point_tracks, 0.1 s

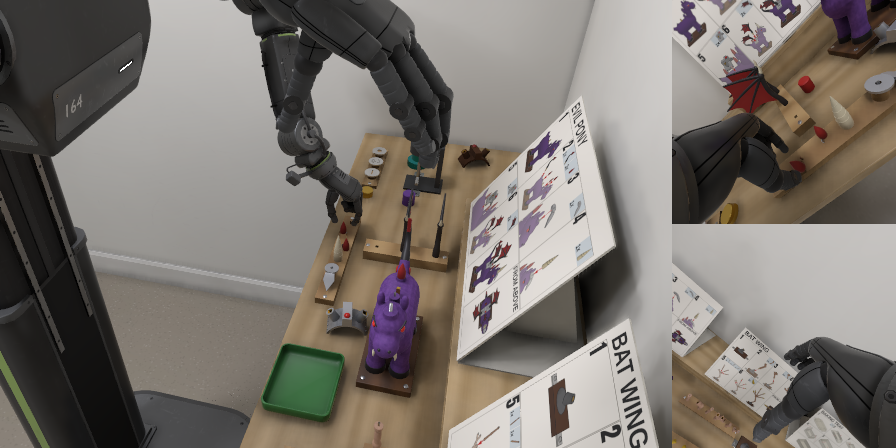R 15 -64 396, -2 79 62, 97 16 -17, 81, tips 13 -10 103, 18 89 104, 3 90 105, -11 90 102, -24 88 86. L 18 -9 1225, -2 79 62, -97 -15 17, 16, tips 12 -19 105, 13 -60 106, 5 -36 62, -8 -34 55, -18 -33 50. Base. Camera 796, 2 -79 -62
0: (365.8, -65.9, 0.322)
1: (285.5, 118.3, 0.404)
2: (431.1, 137.7, 0.387)
3: (0.013, -0.010, 0.103)
4: (0.018, 0.089, 0.104)
5: (0.003, 0.090, 0.105)
6: (-0.011, 0.090, 0.102)
7: (-0.024, 0.088, 0.086)
10: (345.2, 170.6, 1.151)
11: (335.2, 217.5, 1.228)
12: (352.1, 220.2, 1.222)
13: (0.012, -0.019, 0.105)
14: (0.013, -0.060, 0.106)
15: (0.005, -0.036, 0.062)
16: (-0.008, -0.034, 0.055)
17: (-0.018, -0.033, 0.050)
base: (0.000, 0.000, 0.000)

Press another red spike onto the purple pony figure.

0: (365.7, -65.9, 0.322)
1: (285.4, 118.3, 0.404)
2: (431.0, 137.7, 0.387)
10: (344.7, 175.8, 1.159)
11: (334.7, 222.1, 1.236)
12: (351.6, 224.7, 1.230)
13: (0.012, -0.019, 0.104)
14: (0.013, -0.059, 0.105)
15: (0.005, -0.037, 0.062)
17: (-0.017, -0.033, 0.050)
